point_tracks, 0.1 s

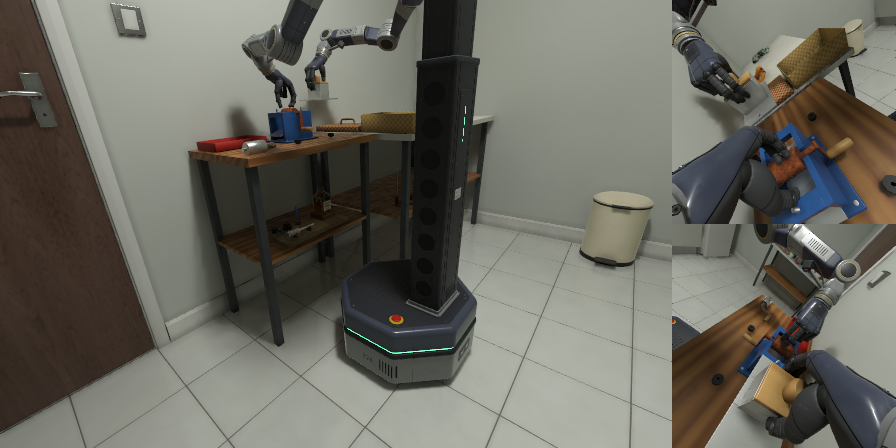R -86 -638 1424, 6 93 37, -67 31 -68, 50, tips 15 12 124, 24 77 125, 6 77 125, -10 43 56, -22 42 50. L -213 -509 1295, 6 93 37, -67 31 -67, 42, tips 15 -18 124, 23 -75 125, 6 -75 126, -10 -40 66, -22 -39 60. Base. Camera 950, -6 -93 -37
0: (314.4, 57.5, 1.379)
1: (321.8, 86.4, 1.448)
2: (311.2, 86.6, 1.400)
3: (0.015, 0.012, 0.124)
4: (0.024, 0.077, 0.125)
5: (0.006, 0.077, 0.125)
6: (-0.010, 0.043, 0.056)
7: (-0.022, 0.042, 0.050)
10: (281.5, 71.9, 1.251)
11: (279.2, 103.6, 1.274)
12: (290.5, 103.0, 1.316)
13: (0.015, -0.018, 0.124)
14: (0.023, -0.075, 0.125)
15: (0.006, -0.075, 0.126)
16: (-0.010, -0.040, 0.066)
17: (-0.022, -0.039, 0.060)
base: (0.000, 0.000, 0.000)

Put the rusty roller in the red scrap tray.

0: (314.4, 57.1, 1.378)
1: (320.8, 86.1, 1.442)
2: (312.3, 86.2, 1.404)
3: (0.017, 0.043, 0.118)
4: (0.022, 0.062, 0.122)
5: (0.006, 0.063, 0.121)
6: (-0.010, 0.043, 0.055)
7: (-0.021, 0.041, 0.051)
10: (282.8, 74.2, 1.257)
11: (280.5, 105.6, 1.280)
12: (291.7, 105.0, 1.322)
13: (0.015, -0.018, 0.125)
17: (-0.021, -0.039, 0.059)
